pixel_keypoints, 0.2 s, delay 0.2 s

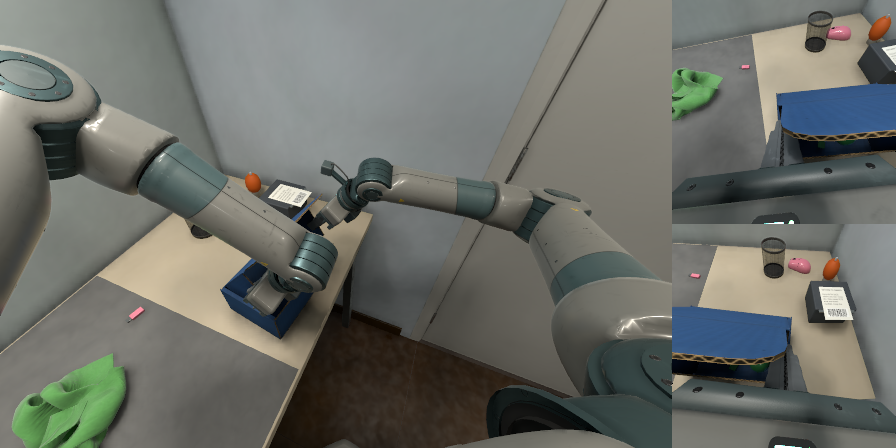R -61 0 747, -54 34 77, 52 -59 62, 2. L -178 146 599, -54 34 77, 46 -65 61, 2. Base. Camera 701, 0 -71 -71

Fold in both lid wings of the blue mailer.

R511498531478518509486503529 L454611537427606518423615525 B500500500
